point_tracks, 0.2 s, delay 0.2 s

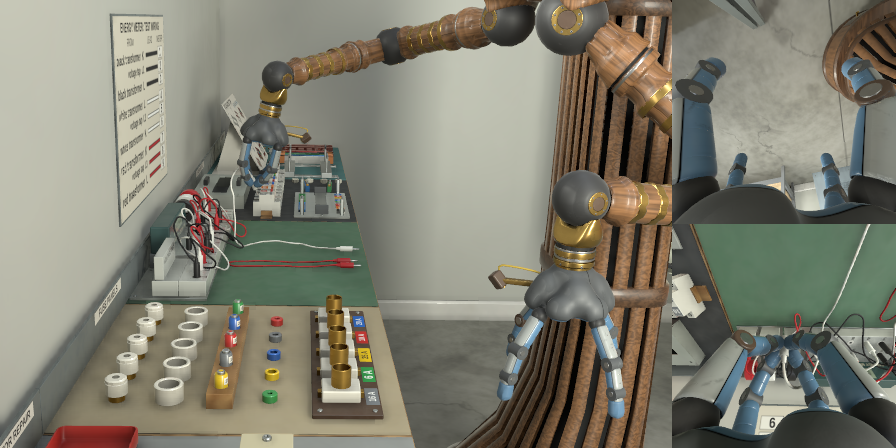R -219 -117 2100, -24 94 25, -66 4 -75, 9, tips 0 -13 177, 13 0 176, 1 15 177, -15 -1 177. L 348 235 1212, -3 97 25, -47 -24 85, 195, tips 0 110 179, 110 0 179, 0 -110 179, -110 0 179. Base. Camera 576, 3 -97 -25
0: (263.1, 136.1, 2.069)
1: (257.4, 179.3, 2.111)
2: (249.5, 179.3, 2.089)
3: (0.000, -0.013, 0.177)
4: (0.013, 0.000, 0.176)
5: (0.001, 0.015, 0.177)
6: (-0.015, -0.001, 0.177)
10: (568.0, 301.8, 1.182)
11: (513.5, 348.6, 1.304)
12: (613.8, 404.9, 1.121)
13: (0.000, 0.110, 0.179)
14: (0.110, 0.000, 0.179)
15: (0.000, -0.110, 0.179)
16: (-0.110, 0.000, 0.179)
base: (0.000, 0.000, 0.000)

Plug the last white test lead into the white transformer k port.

0: (250.7, 143.6, 2.104)
1: (232.5, 182.3, 2.138)
2: (227.4, 181.0, 2.122)
3: (0.000, 0.002, 0.167)
4: (-0.011, 0.000, 0.160)
5: (0.000, -0.011, 0.160)
6: (0.010, 0.000, 0.161)
10: (568.1, 301.8, 1.182)
11: (513.6, 348.7, 1.304)
12: (613.8, 404.9, 1.121)
